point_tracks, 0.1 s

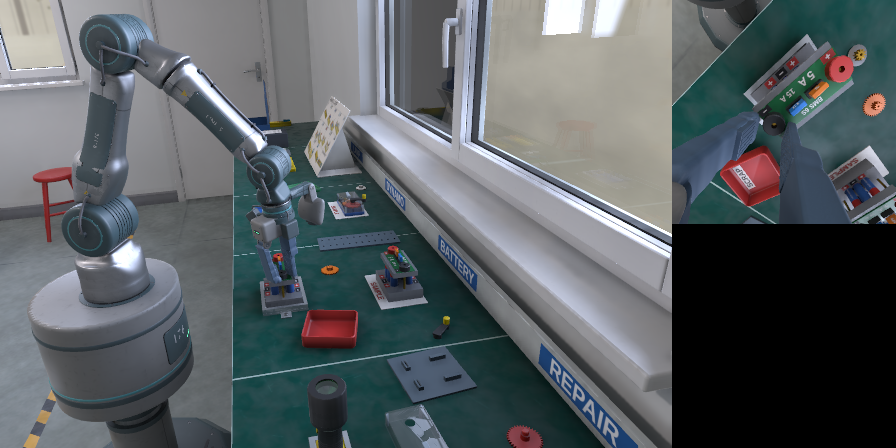R -107 106 1128, 12 89 44, 72 -38 58, 31. Base. Camera 629, -5 -92 -39
0: (278.8, 222.5, 1.075)
1: (278.8, 274.8, 1.113)
2: (296.4, 265.1, 1.142)
base: (0.000, 0.000, 0.000)

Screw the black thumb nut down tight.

0: (279.8, 221.9, 1.079)
1: (281.3, 274.6, 1.114)
2: (293.7, 263.1, 1.153)
